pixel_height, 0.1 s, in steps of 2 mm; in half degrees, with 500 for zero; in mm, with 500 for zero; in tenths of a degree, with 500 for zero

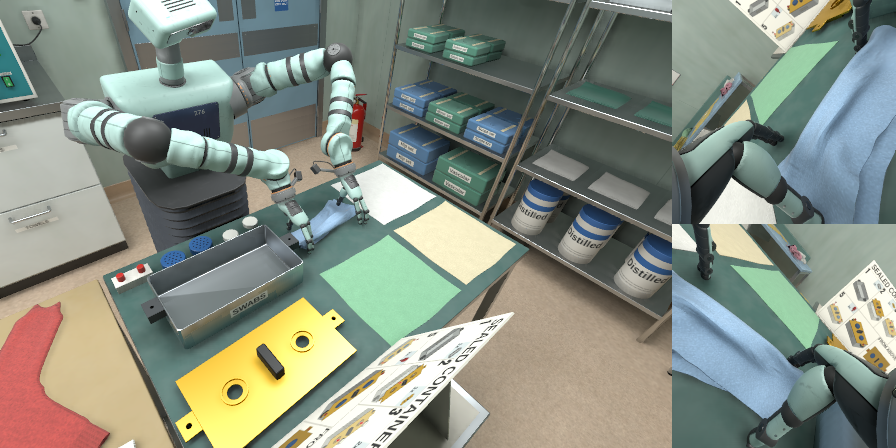R -58 663 716, -1 100 1, 64 1 -77, 81, tips 13 -10 103, 18 90 104, 3 97 103. L 85 663 837, 0 100 -1, -64 1 77, 81, tips 14 15 101, 18 -89 104, 3 -96 104. Base. Camera 1517, 4 65 76, 100 -6 0

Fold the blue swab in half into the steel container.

R298236425501500501494t500500500i500500500m500488502 L349212425500500500496t498491503i500500500m500506501 B500500500
